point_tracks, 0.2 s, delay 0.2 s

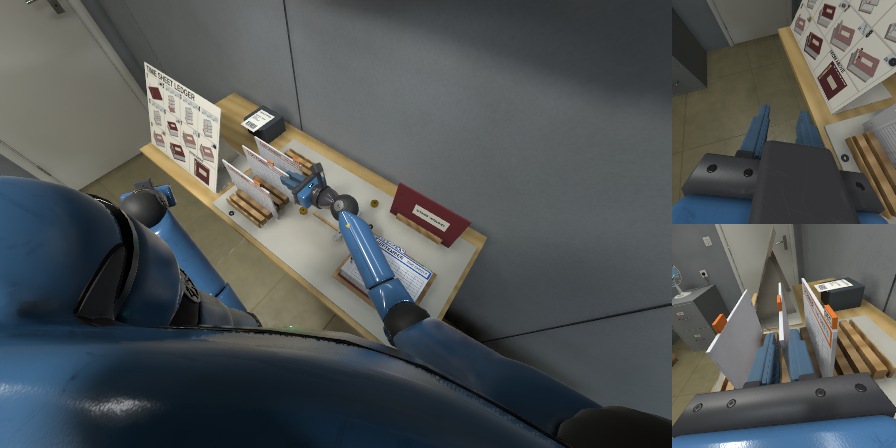R -148 -140 774, -77 -44 46, 63 -67 39, 17. L -484 -83 672, -51 -26 82, 85 -31 43, 36. Base. Head 17 60. Camera 741, 0 -50 -86
0: (315.2, 192.5, 0.719)
1: (282.4, 181.1, 0.767)
2: (290.9, 173.8, 0.782)
10: (148.5, 200.3, 0.573)
11: (165.1, 189.1, 0.684)
12: (140.6, 194.4, 0.660)
base: (0.000, 0.000, 0.000)
head: (0.291, 1.041)

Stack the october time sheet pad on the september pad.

0: (315.2, 192.3, 0.718)
1: (284.3, 179.2, 0.770)
2: (288.9, 175.2, 0.778)
